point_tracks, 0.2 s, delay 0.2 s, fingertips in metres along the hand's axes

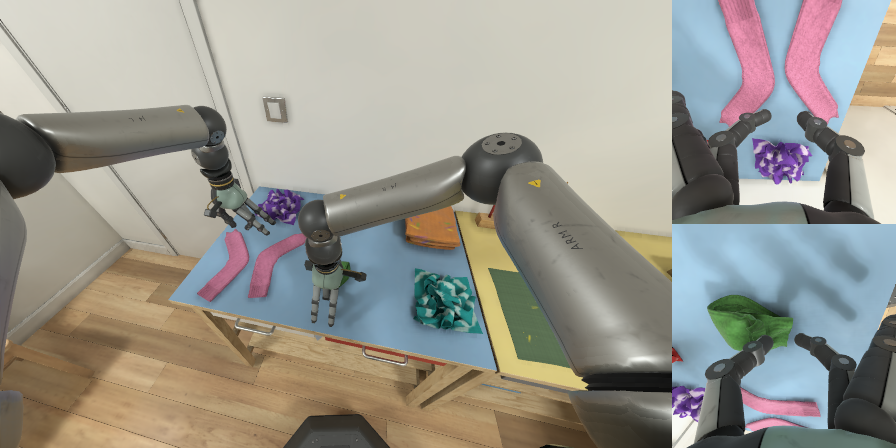R -15 178 653, 5 57 82, -20 81 -55, 24, tips 0 -22 145, 23 102 129, 0 20 147, -23 102 129. L -297 2 691, 0 73 69, -97 -15 16, 29, tips 0 25 145, 23 -103 129, 0 -23 146, -23 -101 131. Base. Camera 1413, 0 -73 -69
0: (326.8, 267.1, 0.554)
1: (331.5, 276.7, 0.665)
2: (328.3, 291.4, 0.641)
3 thumb: (0.000, -0.022, 0.145)
4 index: (0.023, 0.102, 0.129)
5 middle: (0.000, 0.020, 0.147)
6 ring: (-0.023, 0.102, 0.129)
10: (225.7, 191.5, 0.608)
11: (231.6, 222.3, 0.695)
12: (246.1, 224.8, 0.687)
13 thumb: (0.000, 0.025, 0.145)
14 index: (0.023, -0.103, 0.129)
15 middle: (0.000, -0.023, 0.146)
16 ring: (-0.023, -0.101, 0.131)
base: (0.000, 0.000, 0.000)

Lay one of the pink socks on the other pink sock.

0: (330.2, 265.0, 0.533)
1: (334.6, 278.9, 0.639)
2: (330.0, 293.5, 0.612)
4 index: (0.023, 0.103, 0.129)
5 middle: (0.000, 0.021, 0.146)
6 ring: (-0.023, 0.103, 0.129)
10: (225.8, 191.5, 0.608)
11: (231.5, 222.3, 0.695)
12: (246.2, 224.8, 0.687)
16 ring: (-0.023, -0.103, 0.129)
